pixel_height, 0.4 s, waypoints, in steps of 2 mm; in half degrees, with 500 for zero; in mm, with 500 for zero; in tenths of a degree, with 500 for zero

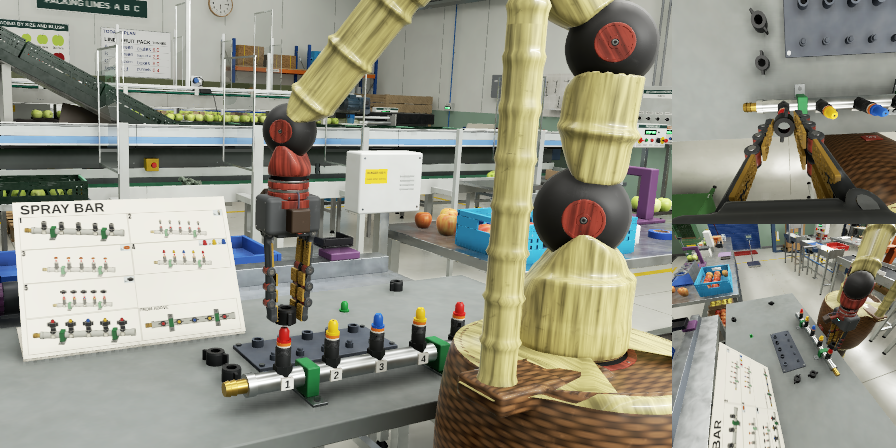R -66 328 1049, 1 100 0, 87 0 49, 32. Base. Camera 1337, 1 18 98, 100 -4 0

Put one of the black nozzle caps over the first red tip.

R284312498500500500469 B500500500
